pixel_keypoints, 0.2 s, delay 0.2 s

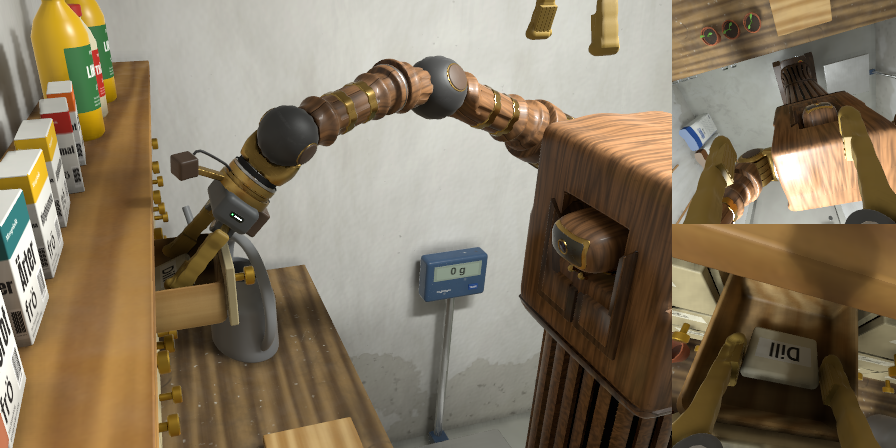R -194 51 740, -65 74 15, -27 -42 87, 72. L 254 -205 651, 1 90 43, -28 -41 87, 100. Camera 915, 0 -90 -43

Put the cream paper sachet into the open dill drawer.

R396469507337603509335551504 L750092500700207500767230500
